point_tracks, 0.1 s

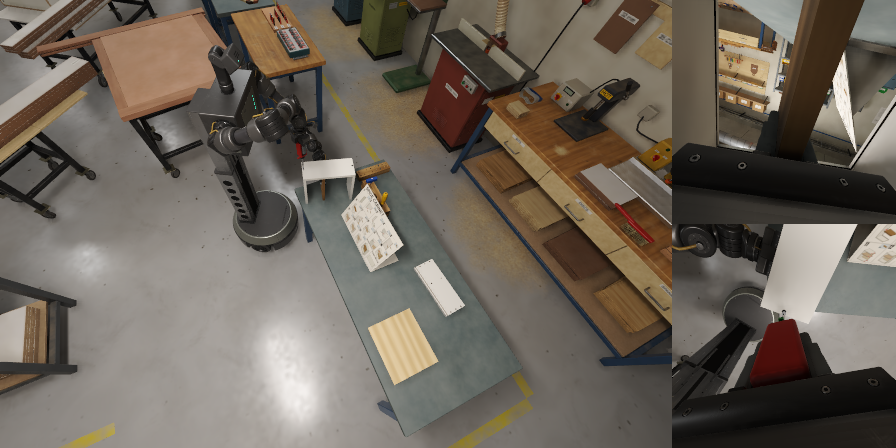R -186 -404 1505, -4 47 88, 66 67 -33, 42. L -84 -268 1778, 14 87 -47, 99 -11 9, 16. Base. Camera 1575, 4 -48 -88
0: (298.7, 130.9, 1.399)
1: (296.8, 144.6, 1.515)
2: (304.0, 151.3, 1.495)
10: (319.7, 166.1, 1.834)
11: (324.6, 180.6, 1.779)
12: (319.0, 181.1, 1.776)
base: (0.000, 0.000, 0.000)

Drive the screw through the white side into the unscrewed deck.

0: (298.6, 131.5, 1.404)
1: (297.4, 145.7, 1.518)
2: (303.2, 151.4, 1.500)
10: (319.5, 165.9, 1.832)
11: (323.3, 180.4, 1.777)
12: (320.1, 180.7, 1.775)
